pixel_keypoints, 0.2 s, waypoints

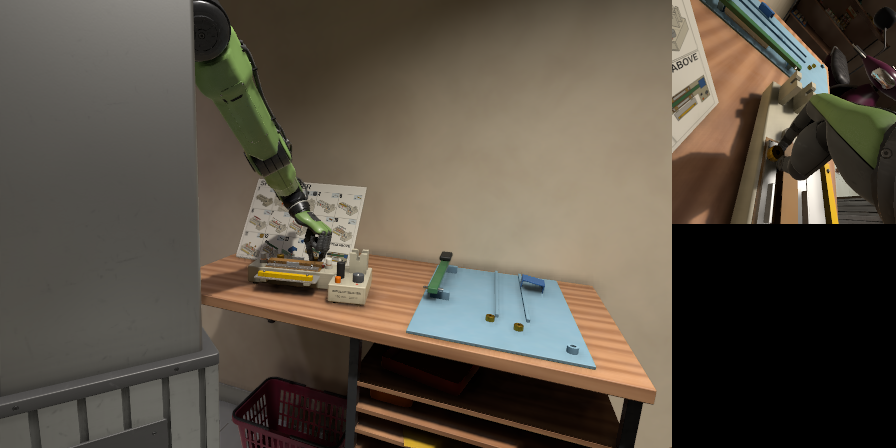R -55 100 1216, -7 99 8, 90 10 -42, 2, tips 9 33 123, 16 54 125, 7 45 62, -10 43 56. Base. Camera 1235, 4 -98 -20

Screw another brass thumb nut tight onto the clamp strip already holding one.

R484489504476547506486550503t501498500i500502500m500500500r500500500 B500500500
